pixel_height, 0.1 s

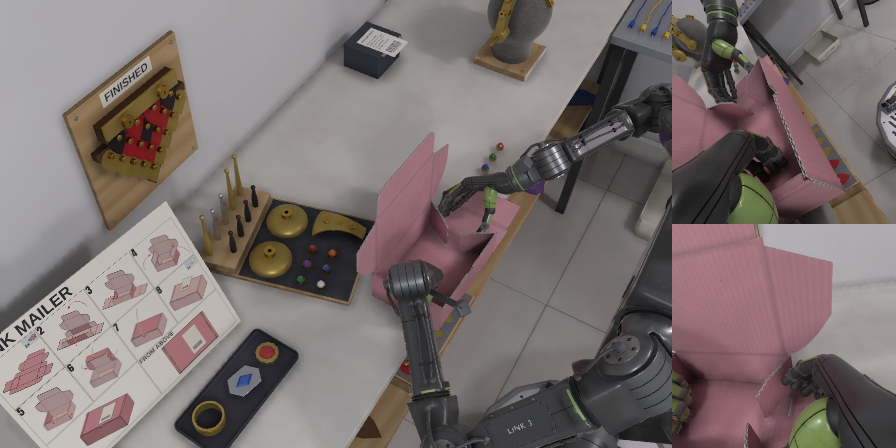R 267 1206 991, -43 71 -56, -77 4 63, 78, tips 14 0 124, 21 93 126, 4 93 125, -13 94 122, -27 92 108. L 169 1242 805, -11 99 -1, -50 -6 -87, 57, tips 14 -10 124, 20 -83 125, 4 -82 125, -12 -78 122, -27 -80 109. Base. Camera 1262, 0 77 63, 100 0 0

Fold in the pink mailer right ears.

R456227055500500500503t502497500i500503500m500503500r500503500l499505498 L419308008496500502499t501499500i501501501m500499500r500500500l500500500 B500500500
